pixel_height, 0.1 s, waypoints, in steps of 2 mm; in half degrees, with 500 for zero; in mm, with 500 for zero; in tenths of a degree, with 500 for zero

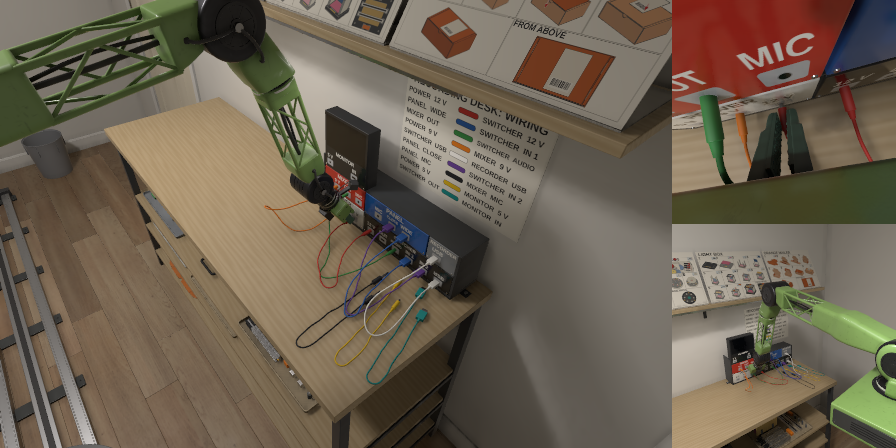R 50 826 996, 45 82 35, 62 0 -79, 9. Base. Camera 1676, 1 65 76, 100 -1 0

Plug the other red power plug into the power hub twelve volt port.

R352218425500500499491 B500500500
